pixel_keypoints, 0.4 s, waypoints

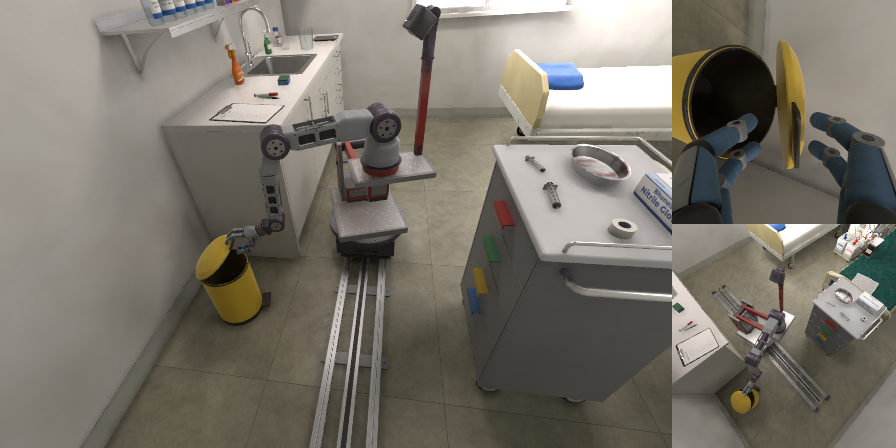R -482 98 1496, -85 44 27, -51 -62 -59, 58, tips 19 -37 147, 18 37 147, -18 37 147, -18 -37 147. Base. Camera 1493, -7 -76 -65

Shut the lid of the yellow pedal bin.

R429529534413549529403536529t500499500i500500500m500500500r500500500 B500500500
